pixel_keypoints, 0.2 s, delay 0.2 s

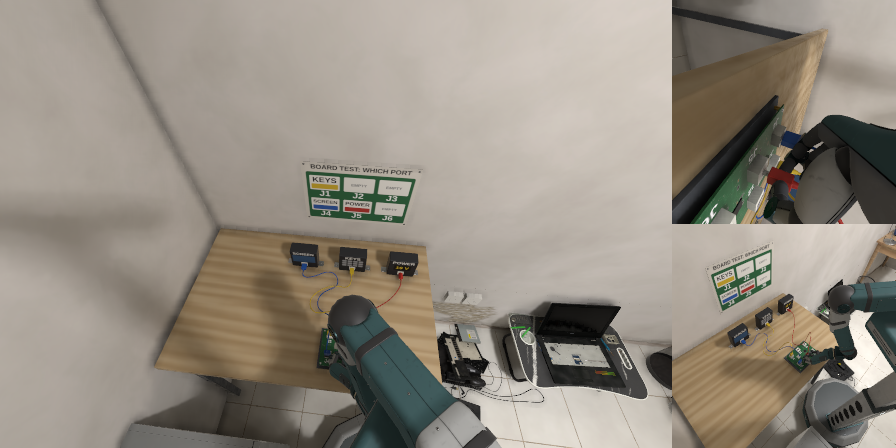R 29 425 917, 14 -33 93, -99 -11 11, 2, tips 17 34 106, 19 57 109, 6 45 63. Base. Head 38 51. Camera 1028, 0 -64 -77

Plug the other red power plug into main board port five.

R503736506510690506506690504t502512493i503486491m500500500 B500500500
